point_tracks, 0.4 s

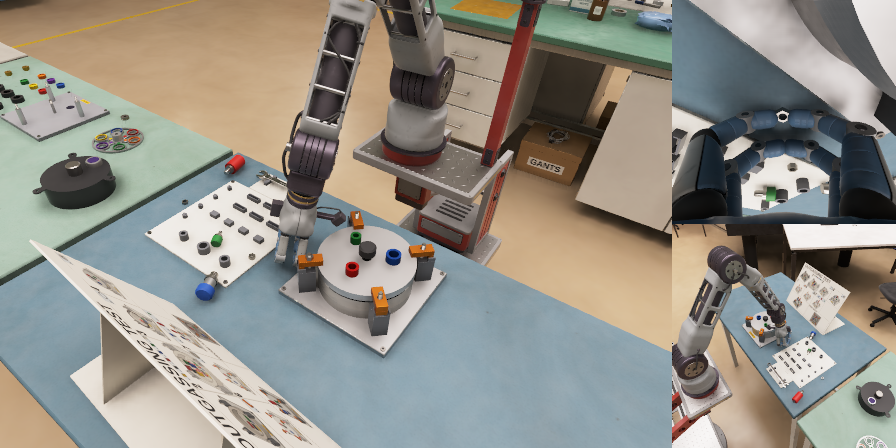R -100 66 949, -24 75 62, 2 64 -77, 9, tips 19 -13 129, 18 12 129, -18 7 130, -18 -6 130. Base. Camera 665, 2 -77 -64
0: (297.9, 210.8, 0.875)
1: (287.1, 250.3, 0.960)
2: (286.2, 260.0, 0.938)
3: (0.019, -0.013, 0.129)
4: (0.018, 0.012, 0.129)
5: (-0.018, 0.007, 0.130)
6: (-0.018, -0.006, 0.130)
base: (0.000, 0.000, 0.000)

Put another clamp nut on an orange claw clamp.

0: (297.6, 201.8, 0.862)
1: (286.4, 244.3, 0.943)
2: (286.0, 251.0, 0.928)
3: (0.019, -0.010, 0.128)
4: (0.018, 0.006, 0.127)
5: (-0.018, 0.002, 0.127)
6: (-0.018, -0.001, 0.127)
